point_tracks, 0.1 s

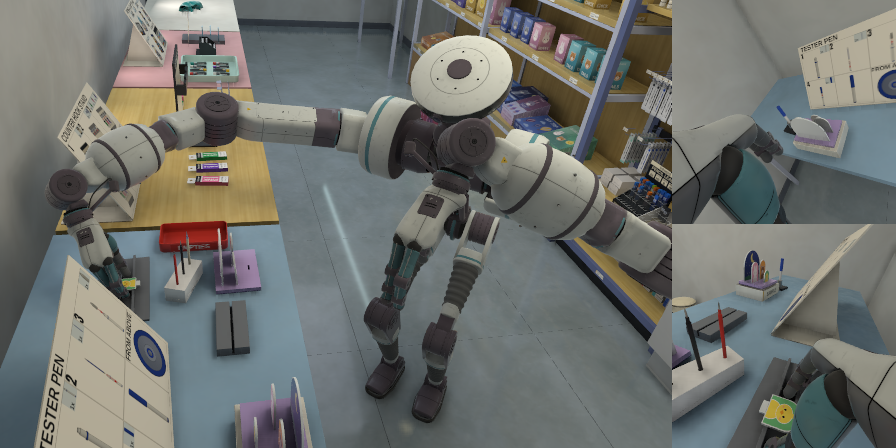R -509 139 1291, 29 73 61, 27 55 -79, 37, tips 22 19 153, 22 97 154, 8 54 93. L 130 92 969, -8 83 55, 50 -44 75, 119, tips 22 14 152, 30 -130 154, 6 -130 154. Base. Camera 887, 8 -83 -55
0: (94.5, 245.3, 1.218)
1: (123.2, 273.4, 1.314)
2: (122.4, 288.3, 1.269)
3: (0.022, 0.019, 0.153)
4: (0.022, 0.097, 0.154)
5: (0.008, 0.054, 0.093)
10: (417.9, 218.5, 0.904)
11: (421.8, 255.4, 1.021)
12: (391.1, 295.3, 0.918)
13: (0.022, 0.014, 0.152)
14: (0.030, -0.130, 0.154)
15: (0.006, -0.130, 0.154)
base: (0.000, 0.000, 0.000)

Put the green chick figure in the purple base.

0: (94.6, 245.4, 1.219)
1: (123.3, 273.7, 1.314)
2: (122.4, 288.4, 1.270)
3: (0.022, 0.020, 0.153)
4: (0.022, 0.096, 0.154)
5: (0.009, 0.054, 0.094)
10: (417.9, 218.3, 0.904)
11: (421.8, 255.3, 1.021)
12: (391.1, 295.1, 0.918)
